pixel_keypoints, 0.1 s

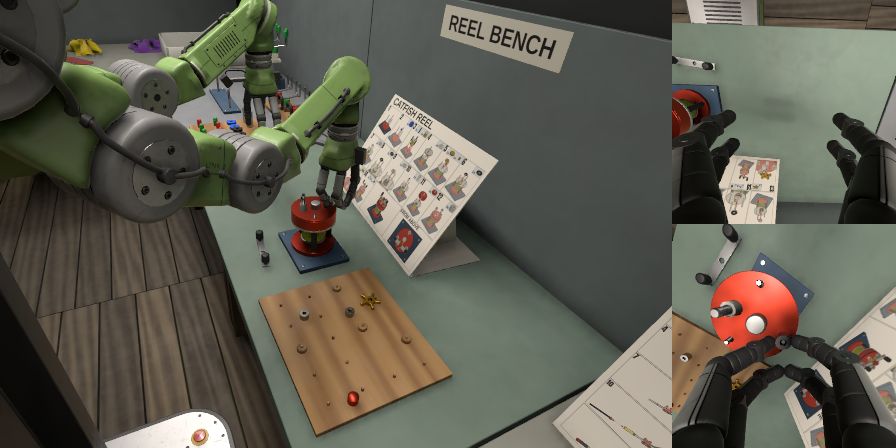R 4 -51 870, -6 82 57, 49 -47 73, 16, tips 18 -16 147, 18 16 147, -18 7 143, -18 -8 143. L -184 -238 992, -5 82 57, -43 -54 73, 108, tips 18 62 147, 18 -62 146, -18 -62 147, -18 62 147. Base. Camera 588, 6 -82 -57

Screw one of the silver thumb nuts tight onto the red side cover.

R505385509502468504502453514t500500500i500501500m500502500r500498500 L423283500t501500500i500500501m500500500r500501500 B500500500
